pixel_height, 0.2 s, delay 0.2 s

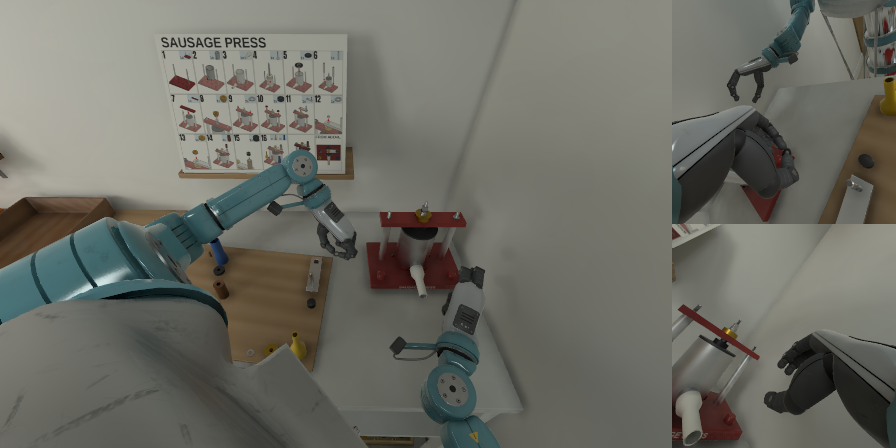R 253 469 325, 34 54 77, 37 -83 42, 40, tips 15 19 124, 21 74 125, 4 74 125. L 4 485 423, 1 100 0, -84 1 54, 3, tips 17 -33 107, 18 -58 108, 6 -44 67. Base. Head 47 42. Camera 626, 0 67 74, 100 0 0

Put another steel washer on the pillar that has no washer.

R458285157500500500501t500500500m500500500 L369224187501490498497t500496498i501504498m500500498 B500500500
